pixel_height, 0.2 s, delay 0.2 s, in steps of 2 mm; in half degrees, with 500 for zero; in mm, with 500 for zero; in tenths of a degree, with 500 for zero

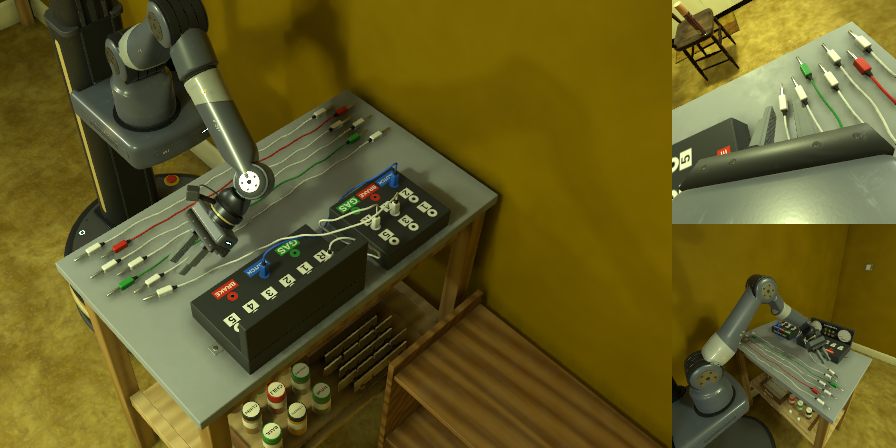R -281 1281 1007, -66 62 -43, -54 0 84, 27. Base. Camera 2144, 2 75 66, 100 -2 0

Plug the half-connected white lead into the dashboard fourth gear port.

R171277419500499500500 B500500500
